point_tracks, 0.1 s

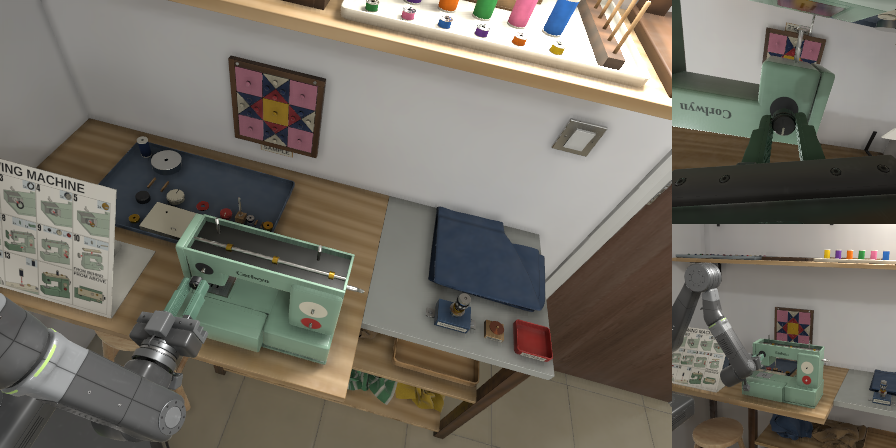R -260 116 760, 23 -74 63, -96 -8 26, 24. Base. Camera 892, 12 -63 -77
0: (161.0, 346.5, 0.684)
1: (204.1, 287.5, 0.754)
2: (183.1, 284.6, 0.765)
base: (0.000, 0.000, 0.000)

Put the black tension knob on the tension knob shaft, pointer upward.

0: (162.3, 343.4, 0.687)
1: (199.8, 284.3, 0.761)
2: (190.3, 283.0, 0.766)
